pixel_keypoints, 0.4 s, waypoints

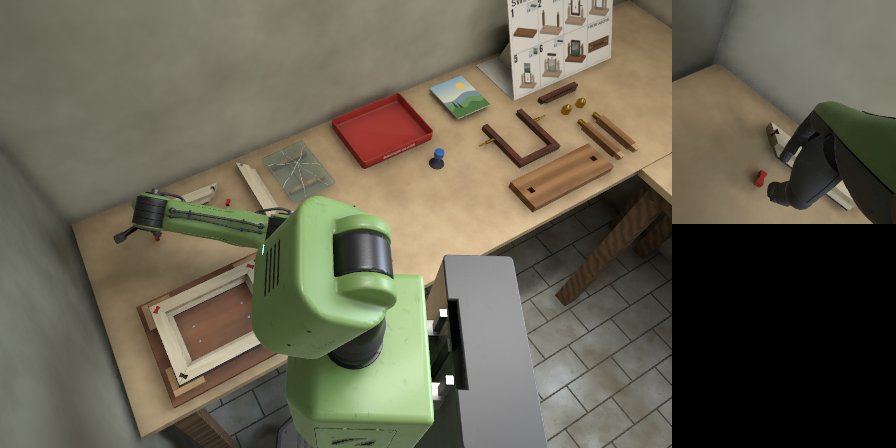R -453 7 1242, 0 52 86, -54 -72 43, 15, tips 15 26 124, 15 69 126, 7 43 74, -10 40 66. Base. Camera 1922, 1 -54 -84

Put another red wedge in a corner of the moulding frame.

R303469512321518508315500511t500500500i500500500m500500500r500500500 B500500500
